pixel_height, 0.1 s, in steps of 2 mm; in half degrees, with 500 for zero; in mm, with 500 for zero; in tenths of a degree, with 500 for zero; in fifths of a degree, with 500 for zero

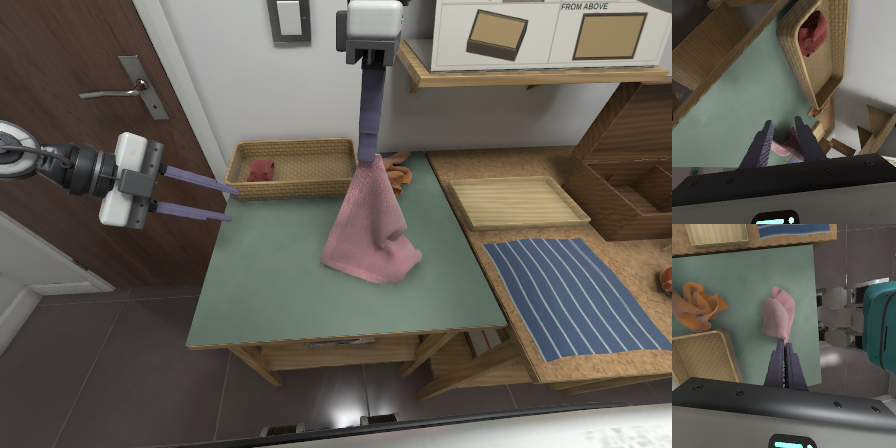R 46 217 322, -1 99 -16, -23 -15 -96, 3. L -205 339 333, 66 67 34, 25 -62 74, 40. Base. Head -5 50. Camera 1273, 0 77 64, 100 0 0

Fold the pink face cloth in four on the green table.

R358121546507509498502 L234209464475480473500 B500500500
